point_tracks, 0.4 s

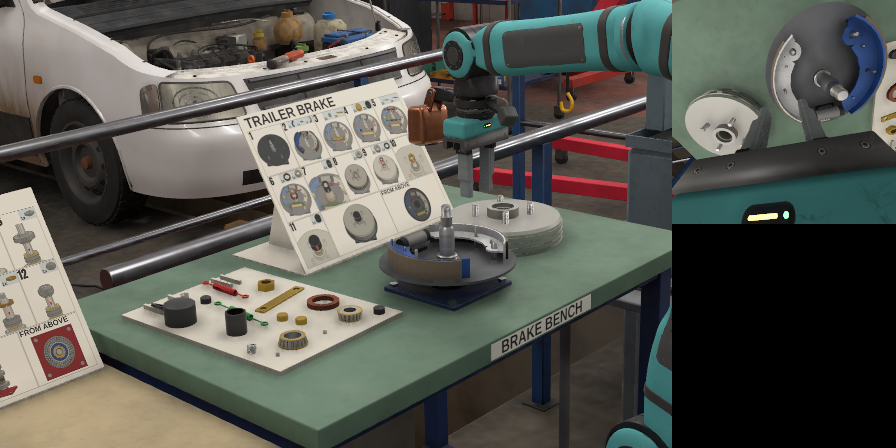R 233 -62 1854, 5 95 30, -73 24 -64, 39. Camera 1466, -5 -95 -30
0: (474.6, 114.4, 1.818)
1: (486.8, 181.7, 1.873)
2: (463.9, 189.5, 1.835)

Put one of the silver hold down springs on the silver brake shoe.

0: (432.4, 103.6, 1.752)
1: (447.5, 174.3, 1.803)
2: (420.8, 180.8, 1.775)
